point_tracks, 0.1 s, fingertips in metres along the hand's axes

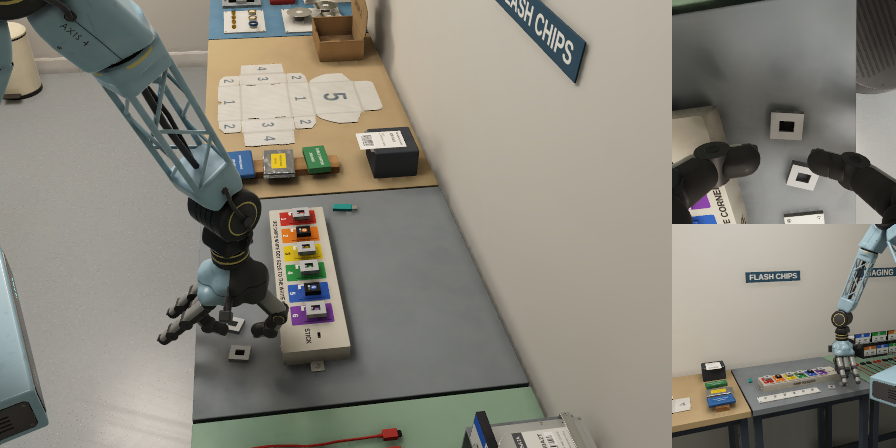R -168 190 1120, -1 78 63, -100 -4 3, 39, tips 0 -32 158, 30 124 157, 0 30 160, -30 124 157. Camera 899, 1 -78 -62
0: (233.2, 282.2, 1.044)
1: (256.0, 332.2, 1.119)
2: (222.6, 330.7, 1.121)
3 thumb: (0.000, -0.032, 0.158)
4 index: (0.030, 0.124, 0.157)
5 middle: (0.000, 0.030, 0.160)
6 ring: (-0.030, 0.124, 0.157)

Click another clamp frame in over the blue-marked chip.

0: (229.7, 290.0, 1.043)
1: (252.6, 340.1, 1.117)
2: (219.2, 338.3, 1.119)
4 index: (0.030, 0.125, 0.157)
